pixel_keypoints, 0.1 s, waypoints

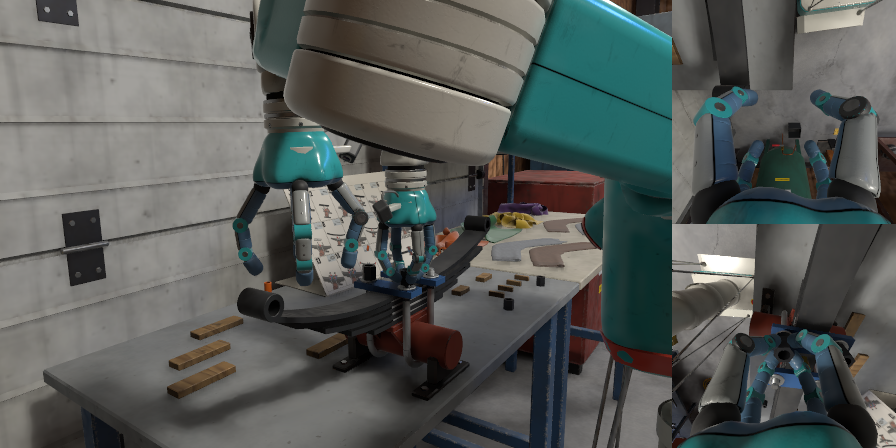R 105 74 763, 3 99 17, -28 -15 95, 14, tips 0 -14 122, 14 0 123, 0 14 122, -13 0 123. L -34 36 510, 4 98 17, 99 -5 10, 77, tips 0 45 123, 45 0 123, 0 -45 123, -45 0 123. Base. Camera 381, -3 -98 -17

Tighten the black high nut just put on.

R568452500567575510570569490t500515491i477500486m500478486r523500485 L460369502515547501415555500t500500500i500500500m500500500r500500500 B500500500
